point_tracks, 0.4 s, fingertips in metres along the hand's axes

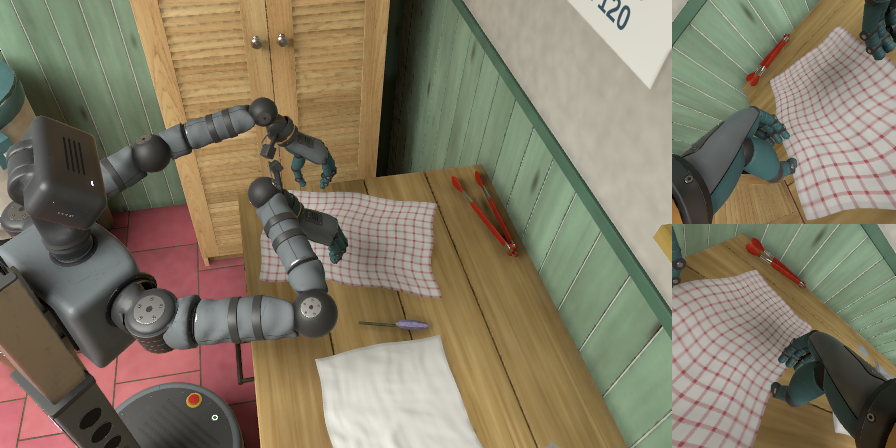R -33 55 1222, -1 67 75, 100 -5 6, 33, tips 15 23 124, 21 71 125, 4 71 125, -12 72 122, -28 74 109. L -56 -101 1358, -1 67 75, -100 -2 1, 33, tips 15 -23 124, 21 -70 125, 4 -71 125, -12 -72 122, -27 -74 109. Camera 1879, 0 -66 -75
0: (319.0, 210.5, 1.132)
1: (307.6, 248.8, 1.220)
2: (332.0, 247.4, 1.223)
3 thumb: (0.015, 0.023, 0.124)
4 index: (0.021, 0.071, 0.125)
5 middle: (0.004, 0.071, 0.125)
6 ring: (-0.012, 0.072, 0.122)
7 little: (-0.028, 0.074, 0.109)
10: (310.7, 143.1, 1.268)
11: (301.0, 181.1, 1.358)
12: (322.7, 181.6, 1.357)
13 thumb: (0.015, -0.023, 0.124)
14 index: (0.021, -0.070, 0.125)
15 middle: (0.004, -0.071, 0.125)
16 ring: (-0.012, -0.072, 0.122)
17 little: (-0.027, -0.074, 0.109)

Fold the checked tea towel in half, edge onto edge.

0: (319.9, 210.8, 1.139)
1: (308.2, 248.2, 1.228)
2: (332.8, 247.4, 1.230)
3 thumb: (0.015, 0.022, 0.124)
5 middle: (0.004, 0.072, 0.125)
7 little: (-0.028, 0.073, 0.109)
10: (312.4, 144.8, 1.272)
11: (302.7, 182.2, 1.363)
12: (324.6, 183.1, 1.362)
14 index: (0.021, -0.071, 0.125)
17 little: (-0.028, -0.073, 0.109)
